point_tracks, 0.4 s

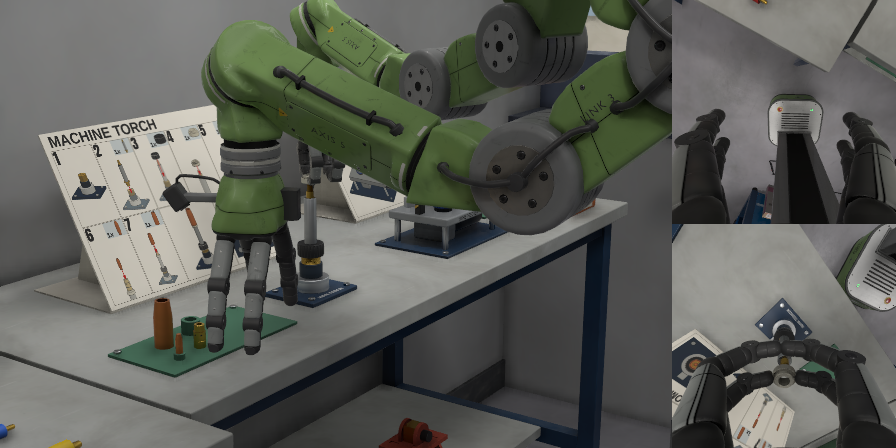R -23 -64 1781, 1 97 25, 22 24 -95, 0, tips 18 -9 130, 18 4 130, -18 19 130, -18 -19 130. L -83 93 1148, 1 97 25, 21 -24 95, 126, tips 18 74 147, 18 -74 147, -18 -74 147, -18 74 147. Base. Camera 1363, -1 -97 -25
0: (319.4, 107.7, 1.752)
1: (319.0, 181.5, 1.791)
2: (321.6, 184.0, 1.772)
3: (0.018, -0.009, 0.130)
4: (0.018, 0.004, 0.130)
5: (-0.018, 0.019, 0.130)
6: (-0.018, -0.019, 0.130)
10: (250.9, 200.1, 1.118)
11: (272.8, 292.5, 1.217)
12: (233.1, 338.5, 1.079)
13: (0.018, 0.074, 0.147)
14: (0.018, -0.074, 0.147)
15: (-0.018, -0.074, 0.147)
16: (-0.018, 0.074, 0.147)
base: (0.000, 0.000, 0.000)

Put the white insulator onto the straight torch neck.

0: (319.7, 114.5, 1.754)
1: (319.3, 188.0, 1.793)
2: (321.9, 190.6, 1.774)
3: (0.018, -0.007, 0.129)
4: (0.018, 0.001, 0.128)
5: (-0.018, 0.016, 0.129)
6: (-0.018, -0.017, 0.129)
10: (250.8, 200.2, 1.118)
11: (272.8, 292.4, 1.217)
12: (233.1, 338.6, 1.079)
